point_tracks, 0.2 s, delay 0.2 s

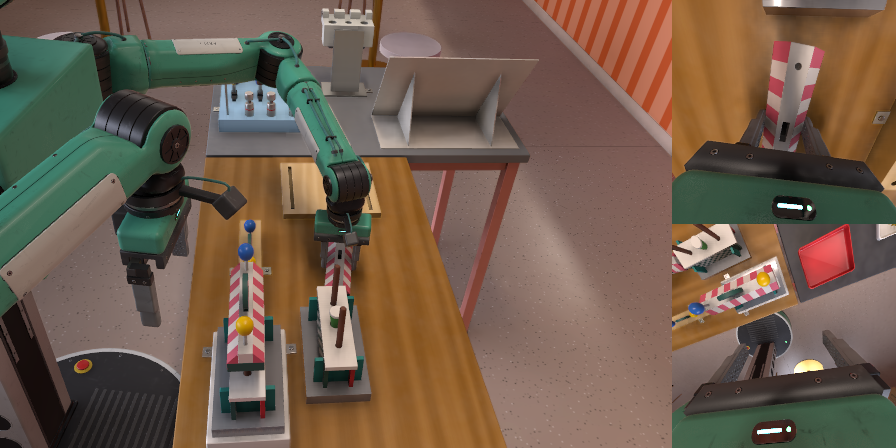R -207 68 734, -7 77 64, -8 63 -77, 110. L 7 80 1268, -7 77 64, -100 -9 0, 51. Base. Camera 890, 7 -77 -63
0: (153.3, 200.9, 0.658)
1: (180.1, 243.8, 0.785)
2: (148.4, 318.9, 0.684)
10: (342.6, 217.1, 1.191)
11: (321.4, 259.5, 1.268)
12: (355.0, 262.5, 1.268)
base: (0.000, 0.000, 0.000)

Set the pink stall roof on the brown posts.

0: (153.0, 200.7, 0.658)
1: (179.9, 243.7, 0.785)
2: (148.2, 318.8, 0.684)
10: (345.0, 187.2, 1.136)
11: (325.2, 233.7, 1.212)
12: (355.4, 236.3, 1.213)
